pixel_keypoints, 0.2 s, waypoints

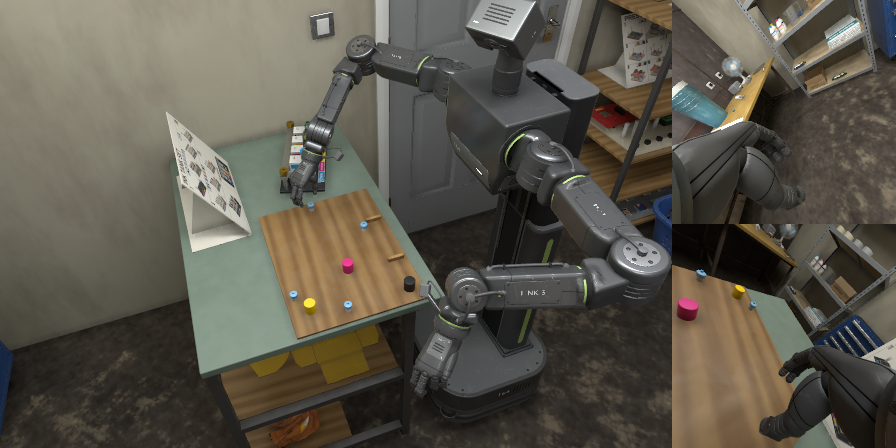R -87 -80 1550, 8 72 69, -66 56 -50, 53, tips 12 6 105, 20 72 105, 5 72 105, -8 34 56, -18 33 50. L 175 295 975, 7 72 69, 60 -58 55, 39, tips 13 -13 105, 20 -65 106, 6 -65 105, -9 -34 56, -18 -33 50. Base. Camera 1127, -7 -72 -69

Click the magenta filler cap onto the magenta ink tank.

R474439472488476476469499471t500500500i500499500m500499500l500500499 L593676499598709501581747499t500500500i500500500m500499500r500500500l500500498 B500500500
